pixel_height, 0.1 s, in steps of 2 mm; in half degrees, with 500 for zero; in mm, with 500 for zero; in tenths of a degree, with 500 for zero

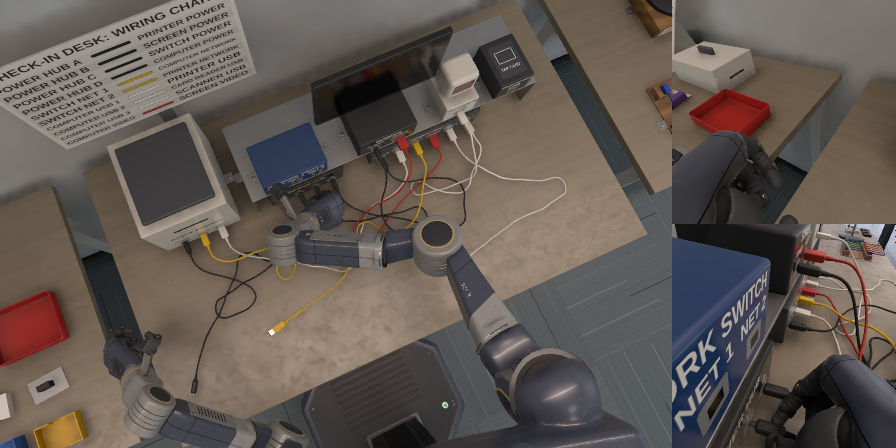R -33 1205 300, -16 88 44, 93 0 36, 0, tips 15 37 124, 18 57 125, 7 45 63, -10 43 55, -22 42 50. L -406 1122 -13, 10 88 46, 98 1 -22, 13, tips 17 -27 107, 17 -67 108, 6 -43 74, -10 -41 66, -21 -39 60. Base. Camera 1996, 0 98 19, 100 0 0

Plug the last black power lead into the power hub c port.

R319196395500500500500t508531485i505467482m500500500r500500499l500500500 L140330437t500500501i500500500m500500500r500500500l500500499
